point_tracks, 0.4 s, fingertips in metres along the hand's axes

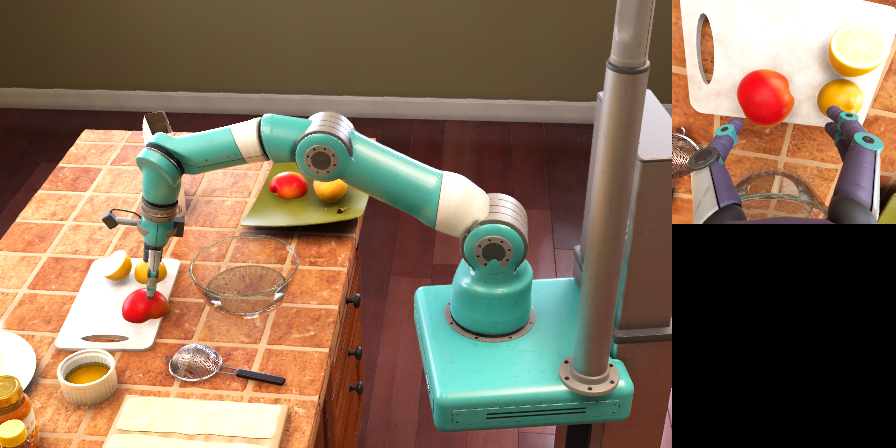R -315 85 1713, -19 82 55, -12 -57 81, 85, tips 0 -50 122, 10 49 123, -10 50 123. Camera 1036, -4 -85 -53
0: (157.2, 214.9, 1.647)
1: (149.9, 291.8, 1.670)
2: (151.7, 254.2, 1.755)
3 thumb: (0.000, -0.050, 0.122)
4 index: (0.010, 0.049, 0.123)
5 middle: (-0.010, 0.050, 0.123)

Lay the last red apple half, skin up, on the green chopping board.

0: (147.9, 239.4, 1.651)
1: (143.2, 316.0, 1.672)
2: (141.9, 280.0, 1.755)
3 thumb: (0.000, -0.047, 0.122)
4 index: (0.010, 0.046, 0.123)
5 middle: (-0.010, 0.047, 0.123)
